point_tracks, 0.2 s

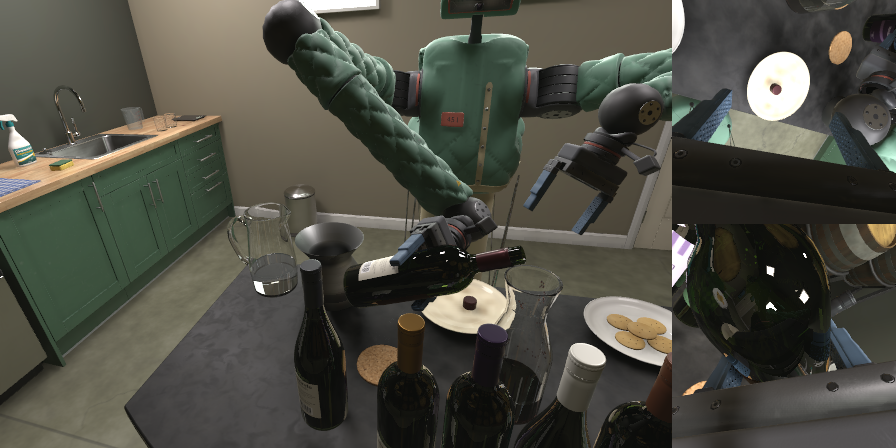R 117 93 605, -64 49 -59, -44 -87 -23, 75. L 411 -15 708, -43 85 29, -90 -38 -22, 108. Camera 577, -5 -89 -45
0: (444.2, 242.4, 0.676)
1: (420.3, 305.6, 0.616)
2: (396.5, 255.9, 0.594)
10: (595.9, 156.5, 0.673)
11: (528.4, 201.3, 0.694)
12: (581.1, 227.6, 0.722)

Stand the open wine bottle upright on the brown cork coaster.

0: (444.8, 241.7, 0.676)
1: (419.9, 302.5, 0.615)
2: (398.3, 258.2, 0.596)
10: (596.4, 156.4, 0.673)
11: (528.9, 201.1, 0.694)
12: (581.5, 227.4, 0.722)
